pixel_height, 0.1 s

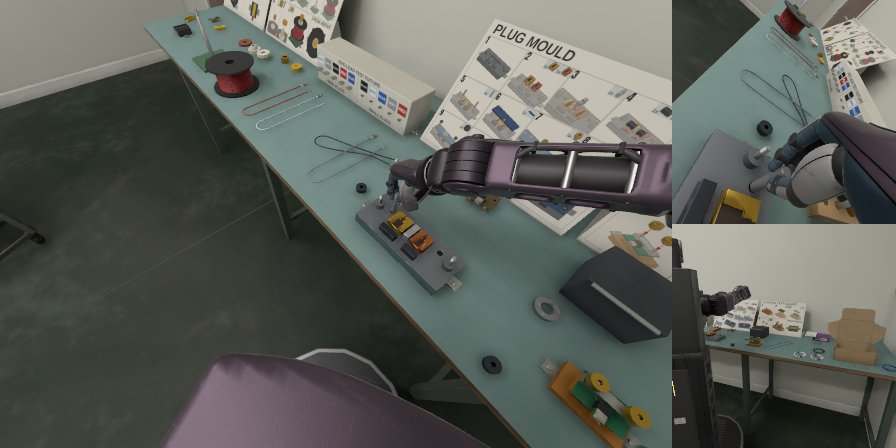R 126 415 339, 0 100 4, -41 -4 91, 3, tips 13 32 104, 20 47 105, 5 49 105, -9 36 47, -18 35 43. Base. Camera 498, 0 83 55, 100 0 0

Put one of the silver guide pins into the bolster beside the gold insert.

R396197081500500500497t502514495i499493497m500492496r500500500l501499501 B500500500
